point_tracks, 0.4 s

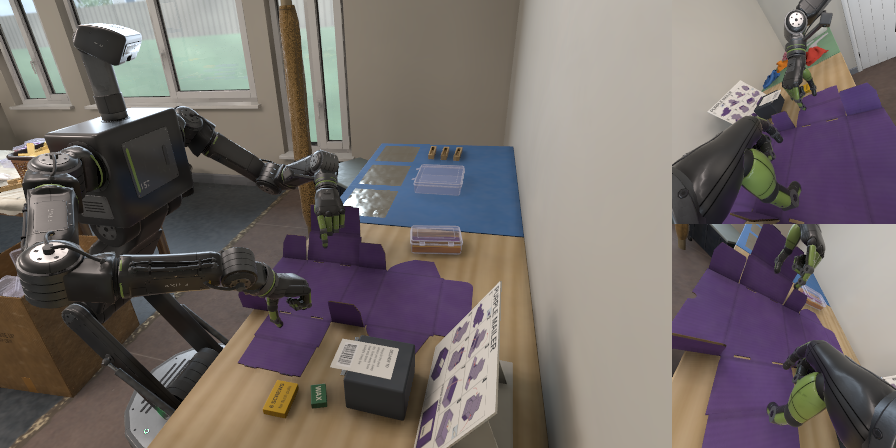R -100 203 932, 11 86 50, 69 -42 59, 37, tips 15 12 123, 15 83 125, 6 44 73, -10 40 65, -21 39 59. L -33 44 1098, 1 98 22, -11 -22 97, 43, tips 15 -7 119, 15 -87 121, 6 -43 75, -10 -40 66, -22 -39 60. Base. Camera 658, -8 -88 -46
0: (282.0, 270.0, 0.873)
1: (281.3, 319.7, 0.916)
2: (300.2, 306.0, 0.949)
3: (0.015, 0.012, 0.123)
4: (0.015, 0.083, 0.125)
5: (0.006, 0.044, 0.073)
6: (-0.010, 0.040, 0.065)
7: (-0.021, 0.039, 0.059)
10: (321.7, 194.8, 1.072)
11: (321.7, 236.5, 1.129)
12: (323.7, 242.6, 1.068)
13: (0.015, -0.007, 0.119)
14: (0.015, -0.087, 0.121)
15: (0.006, -0.043, 0.075)
16: (-0.010, -0.040, 0.066)
17: (-0.022, -0.039, 0.060)
base: (0.000, 0.000, 0.000)

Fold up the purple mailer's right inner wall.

0: (265.0, 293.5, 0.810)
1: (266.6, 345.2, 0.855)
2: (287.0, 328.7, 0.888)
3: (0.016, 0.012, 0.111)
4: (0.015, 0.080, 0.110)
5: (0.006, 0.044, 0.074)
6: (-0.010, 0.040, 0.067)
7: (-0.021, 0.038, 0.059)
10: (322.2, 212.0, 1.091)
11: (323.5, 247.9, 1.167)
12: (326.4, 258.7, 1.101)
13: (0.017, 0.000, 0.124)
14: (0.016, -0.094, 0.125)
15: (0.006, -0.044, 0.075)
17: (-0.021, -0.039, 0.060)
